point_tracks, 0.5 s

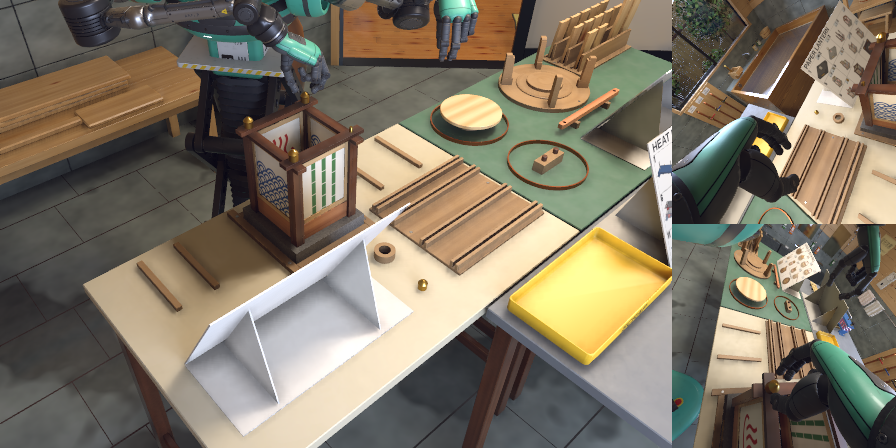R -70 -296 1327, -1 73 68, 98 -12 15, 25, tips 15 28 124, 23 69 125, 6 69 125, -10 40 66, -22 39 59. L 225 -367 1295, -1 74 67, -11 -67 73, 36, tips 15 -21 124, 24 -72 125, 6 -72 126, -10 -40 66, -21 -39 60. Base. Camera 980, 1 -74 -67
0: (301.1, 32.7, 1.245)
1: (291.9, 86.2, 1.323)
2: (312.8, 84.3, 1.330)
3: (0.015, 0.028, 0.124)
4: (0.023, 0.069, 0.125)
5: (0.006, 0.069, 0.125)
6: (-0.010, 0.040, 0.066)
7: (-0.022, 0.039, 0.059)
10: (450.0, -8.9, 1.214)
11: (439.2, 41.7, 1.315)
12: (445.7, 54.1, 1.274)
13: (0.015, -0.021, 0.124)
14: (0.024, -0.072, 0.125)
15: (0.006, -0.072, 0.126)
16: (-0.010, -0.040, 0.066)
17: (-0.021, -0.039, 0.060)
base: (0.000, 0.000, 0.000)

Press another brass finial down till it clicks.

0: (301.1, 32.7, 1.245)
1: (295.6, 85.9, 1.324)
2: (309.2, 84.7, 1.329)
3: (0.015, 0.036, 0.124)
4: (0.023, 0.059, 0.125)
5: (0.006, 0.061, 0.125)
7: (-0.021, 0.039, 0.059)
10: (450.0, -8.9, 1.214)
11: (439.2, 41.7, 1.315)
12: (445.7, 54.2, 1.274)
